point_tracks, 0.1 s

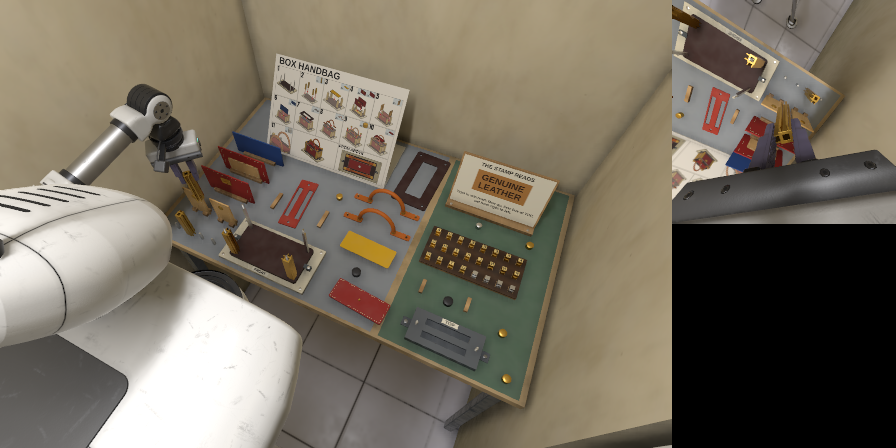R -359 -116 1003, 5 54 84, -96 27 -12, 21. Base. Camera 1007, -4 -54 -84
0: (169.0, 140.5, 0.902)
1: (196.4, 173.3, 1.005)
2: (179.5, 177.6, 1.000)
base: (0.000, 0.000, 0.000)

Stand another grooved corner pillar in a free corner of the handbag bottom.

0: (190.7, 138.1, 0.889)
1: (211.7, 174.0, 0.989)
2: (203.7, 173.8, 0.990)
